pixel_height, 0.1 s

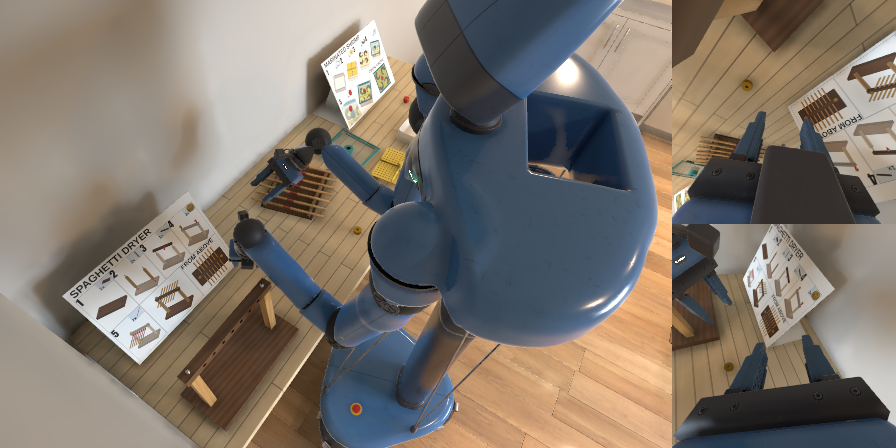R -185 951 812, -74 57 -35, -61 -35 71, 50. L -216 1039 621, -18 96 23, -98 -16 -10, 50. Base. Camera 1234, 3 81 59, 100 -4 0

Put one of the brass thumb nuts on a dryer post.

R266177279511506504500 L255261153490510494500 B500500500
